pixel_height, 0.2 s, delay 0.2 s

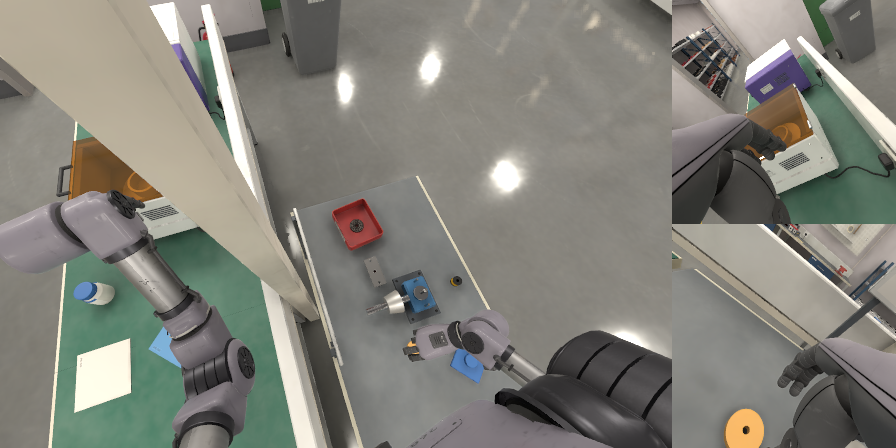R 253 856 -14, -1 100 0, -96 -1 -29, 64, tips 15 7 124, 24 86 125, 5 86 125, -11 41 66, -27 37 59. L -409 517 221, 0 100 0, 50 0 -87, 96, tips 15 12 123, 26 -105 124, 5 -106 125, -16 -106 122, -40 -102 103. Base. Head -30 66. Camera 945, 0 91 41, 100 0 0

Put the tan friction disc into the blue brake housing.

R418350048500495500501t500500500i500500500m500499500r500500500l500501500 L140227428500500500500 B500500500 E500500
